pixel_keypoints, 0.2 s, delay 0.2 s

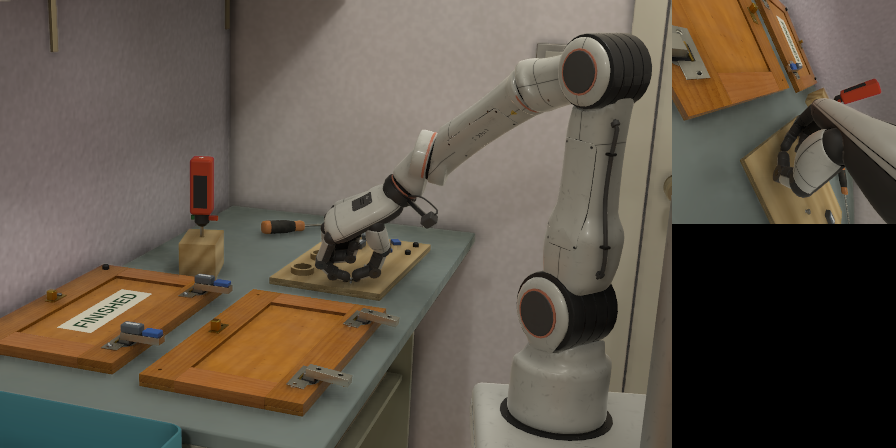R 26 104 1791, -4 81 58, -100 -1 -6, 0, tips 24 53 154, 26 77 156, 9 62 99, -14 58 88, -30 56 80. Camera 1391, 3 -96 -26

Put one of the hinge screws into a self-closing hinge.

R516501500t500501499i500498499m500500499r499501497l500500499
